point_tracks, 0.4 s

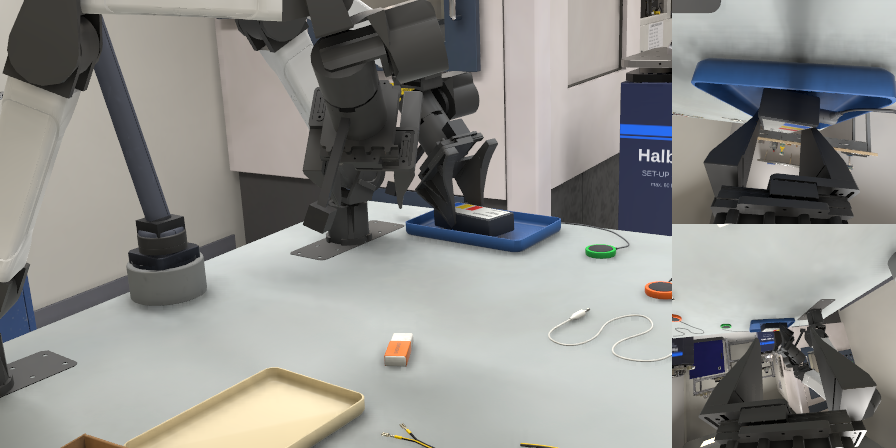R 35 -28 966, 19 47 86, -97 -3 23, 66. L 193 -13 1346, 46 82 -35, 81 -23 54, 52. Camera 392, -7 -96 -27
0: (347.7, 136.1, 0.863)
1: (406.7, 198.1, 0.956)
2: (329.2, 196.3, 0.976)
10: (423.5, 151.8, 1.388)
11: (480.0, 209.3, 1.366)
12: (445.0, 219.7, 1.327)

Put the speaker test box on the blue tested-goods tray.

0: (347.5, 136.2, 0.863)
1: (406.5, 198.1, 0.956)
2: (329.2, 196.3, 0.976)
10: (423.8, 157.7, 1.389)
11: (484.3, 213.5, 1.368)
12: (442.6, 226.0, 1.322)
